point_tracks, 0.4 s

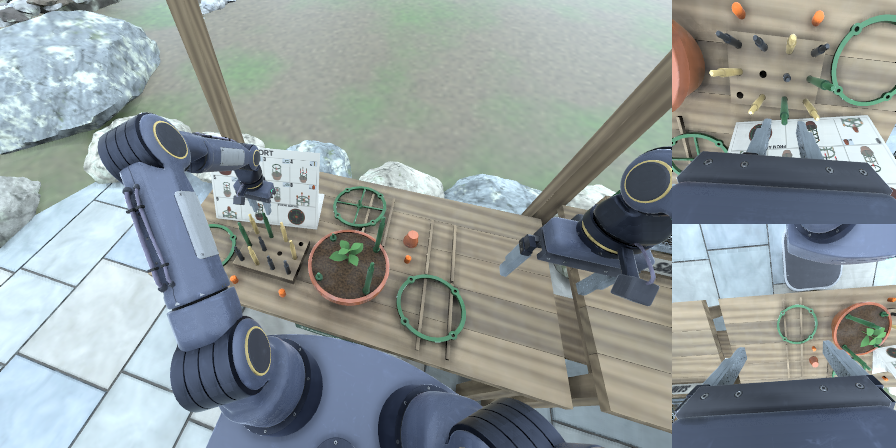R 346 88 450, 0 58 81, -96 -23 16, 110. L -245 -49 897, 0 58 81, -96 -23 16, 36. Base. Camera 901, 0 -58 -81
0: (601.4, 237.2, 0.352)
1: (587.3, 286.6, 0.439)
2: (502.2, 266.5, 0.460)
10: (251.9, 182.8, 0.799)
11: (253.3, 206.5, 0.901)
12: (268.8, 210.1, 0.892)
base: (0.000, 0.000, 0.000)

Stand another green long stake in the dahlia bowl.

0: (601.6, 237.4, 0.352)
1: (587.4, 286.7, 0.439)
2: (502.2, 266.5, 0.460)
10: (256.1, 194.2, 0.841)
11: (257.0, 215.6, 0.943)
12: (271.8, 219.2, 0.934)
